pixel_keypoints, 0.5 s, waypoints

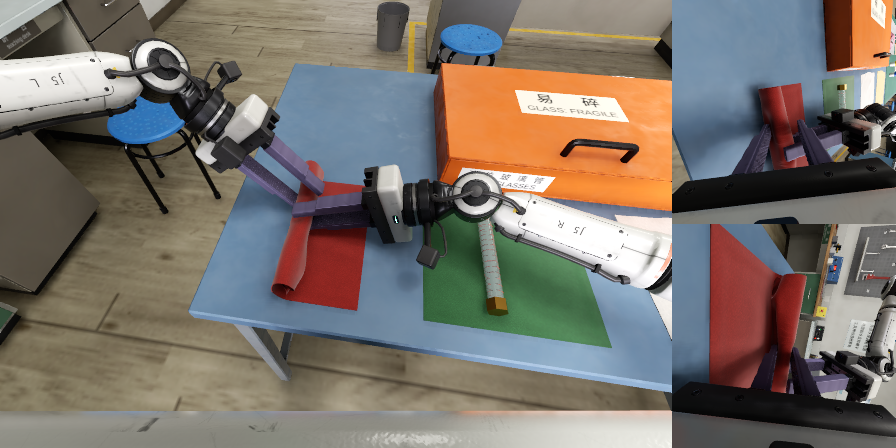R -51 -13 518, -93 9 35, -34 -58 -74, 25. L -54 -54 535, 64 51 57, 76 -28 -59, 50. Base. Head 0 55. Camera 458, 0 -57 -82

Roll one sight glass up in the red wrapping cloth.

R538475498473498496464477504 L417390514486446512458466511 B500500500
